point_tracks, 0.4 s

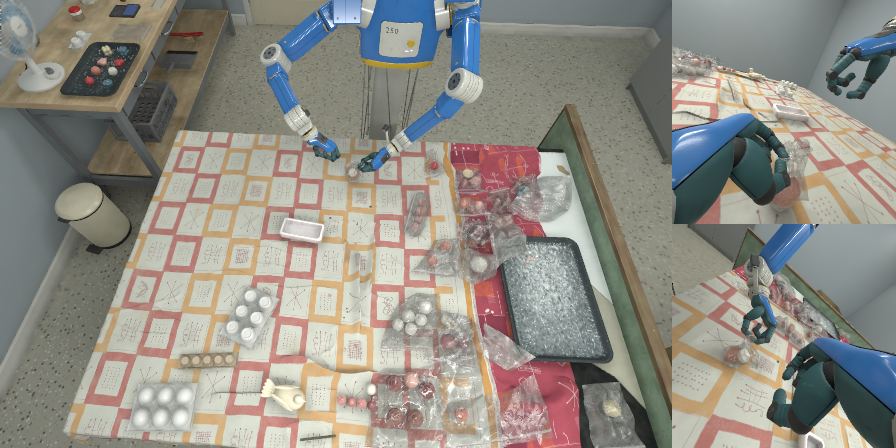R -37 -255 1473, -2 51 86, 94 30 -16, 8, tips 17 31 106, 18 63 108, 7 44 74. L 93 -250 1581, -85 10 52, 19 -86 47, 0, tips 12 -44 105, 19 -53 109, 6 -45 62. Base. Camera 2072, -1 -51 -86
0: (325.4, 136.9, 1.370)
1: (322.3, 157.4, 1.475)
2: (328.9, 159.3, 1.471)
3: (0.017, 0.031, 0.106)
4: (0.018, 0.063, 0.108)
5: (0.007, 0.044, 0.074)
10: (382.8, 158.7, 1.519)
11: (357.3, 162.2, 1.586)
12: (356.5, 165.9, 1.577)
13: (0.012, -0.044, 0.105)
14: (0.019, -0.053, 0.109)
15: (0.006, -0.045, 0.062)
base: (0.000, 0.000, 0.000)

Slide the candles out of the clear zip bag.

0: (327.4, 136.0, 1.417)
1: (325.0, 155.9, 1.523)
2: (331.3, 158.0, 1.517)
3: (0.018, 0.030, 0.106)
10: (389.0, 164.2, 1.541)
11: (363.9, 167.3, 1.610)
12: (363.0, 170.9, 1.600)
13: (0.019, -0.053, 0.101)
14: (0.021, -0.043, 0.102)
